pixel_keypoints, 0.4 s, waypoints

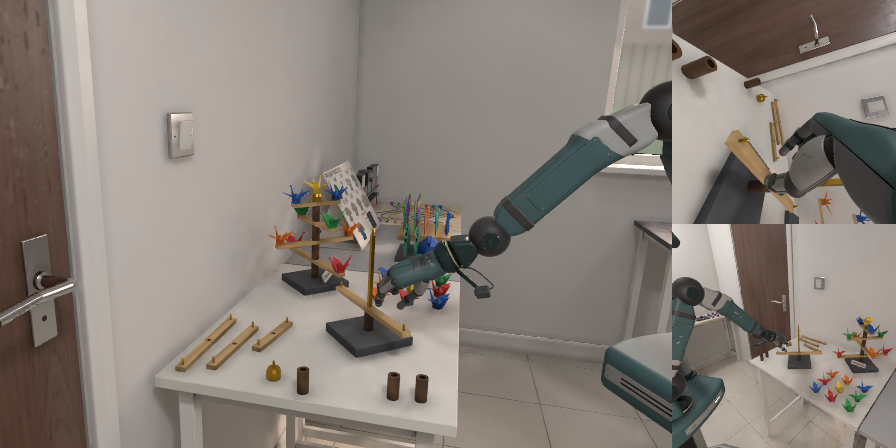R 111 159 1040, -34 69 63, -93 -16 -33, 20, tips 15 23 125, 15 71 125, 6 44 74. Base. Camera 506, 3 -97 -23

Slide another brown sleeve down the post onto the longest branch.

R591556490577639452558629464t499501500i500500500m500500500
